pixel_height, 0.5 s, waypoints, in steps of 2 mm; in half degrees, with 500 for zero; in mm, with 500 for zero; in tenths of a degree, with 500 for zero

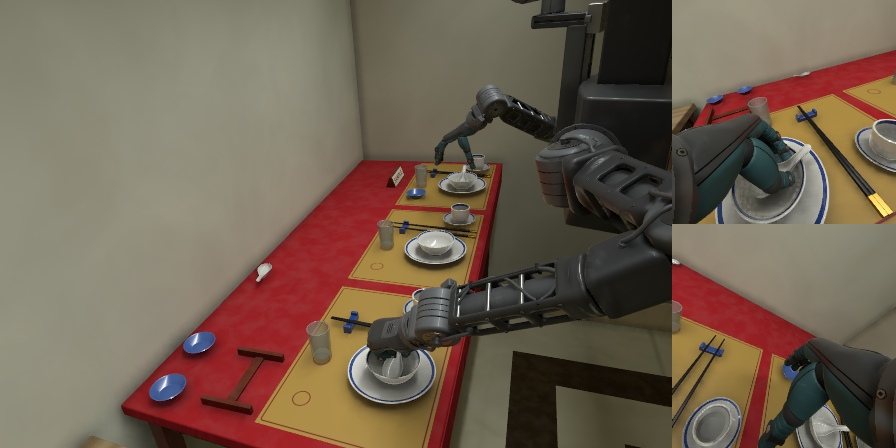R 326 497 1379, 0 100 0, -79 0 61, 96, tips 15 -12 123, 21 106 124, 4 106 125, -13 107 122. L 53 628 695, 16 92 36, 92 0 -40, 14, tips 15 -33 125, 23 -60 125, 6 -64 125, -10 -43 57. Base. Camera 1435, -5 44 90, 99 11 0

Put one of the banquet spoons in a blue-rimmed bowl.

R454162469t500500500 L396350403500500500504t500503500i500497500m500497500r500500500 B500500500
